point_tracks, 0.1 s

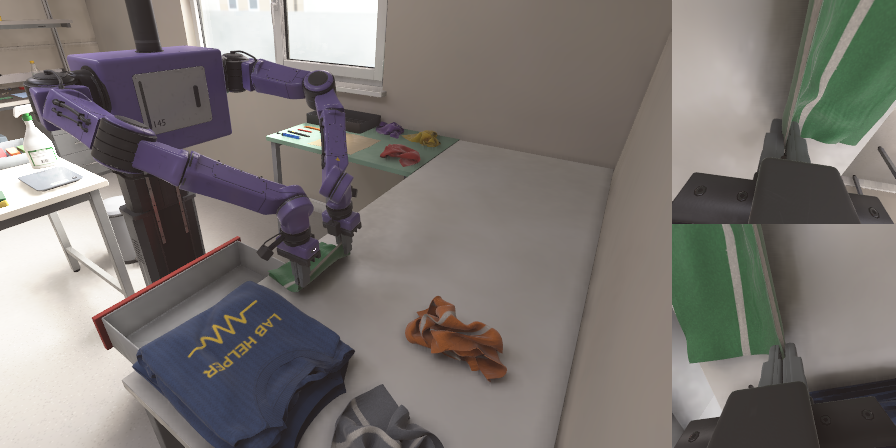R -83 137 923, 6 84 54, 81 27 -52, 5. L 26 67 1058, 12 78 61, -81 -28 52, 7. Base. Camera 1416, 0 -86 -50
0: (295.8, 238.5, 0.858)
1: (297.6, 276.6, 0.929)
2: (305.5, 280.2, 0.916)
10: (339.4, 212.6, 0.985)
11: (340.3, 245.2, 1.065)
12: (348.2, 248.1, 1.051)
base: (0.000, 0.000, 0.000)

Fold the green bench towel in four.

0: (302.5, 244.5, 0.852)
1: (305.4, 283.5, 0.921)
2: (313.9, 287.0, 0.906)
10: (345.3, 217.1, 0.980)
11: (348.7, 250.8, 1.055)
12: (354.7, 252.7, 1.044)
